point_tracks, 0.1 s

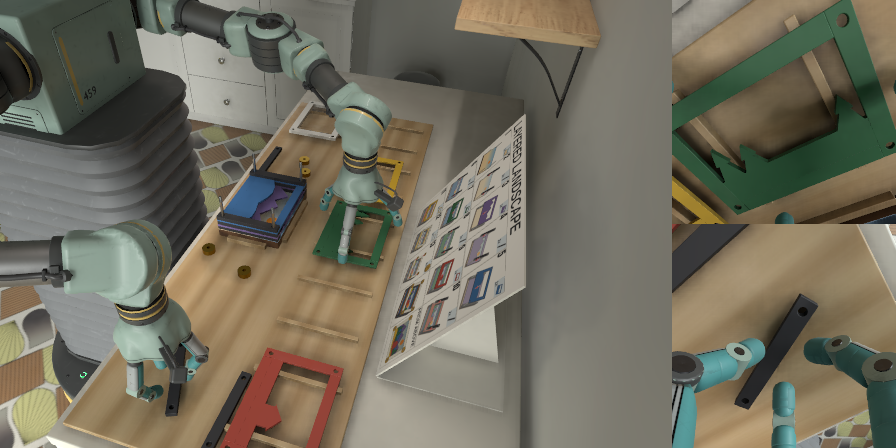R -242 216 707, -3 75 66, -99 5 -11, 34, tips 0 -25 147, 22 13 147, -22 12 146. L 37 7 966, -3 75 66, -28 63 -73, 142, tips 0 88 143, 77 -44 143, -77 -44 143. Base. Camera 1499, 3 -75 -66
0: (148.9, 321.4, 0.628)
1: (186.2, 371.4, 0.710)
2: (147.7, 374.5, 0.704)
3: (0.000, -0.025, 0.147)
4: (0.022, 0.013, 0.147)
5: (-0.022, 0.012, 0.146)
10: (357.8, 177.3, 0.887)
11: (342.9, 254.5, 0.907)
12: (363.7, 202.2, 1.025)
13: (0.000, 0.088, 0.143)
14: (0.077, -0.044, 0.143)
15: (-0.077, -0.044, 0.143)
base: (0.000, 0.000, 0.000)

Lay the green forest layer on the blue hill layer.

0: (148.9, 321.3, 0.628)
1: (186.3, 371.4, 0.710)
2: (147.7, 374.5, 0.704)
3: (0.000, -0.025, 0.146)
4: (0.022, 0.012, 0.146)
5: (-0.021, 0.012, 0.146)
10: (357.5, 182.5, 0.894)
11: (342.7, 258.9, 0.915)
12: (363.4, 206.5, 1.033)
13: (0.000, 0.089, 0.143)
14: (0.077, -0.044, 0.142)
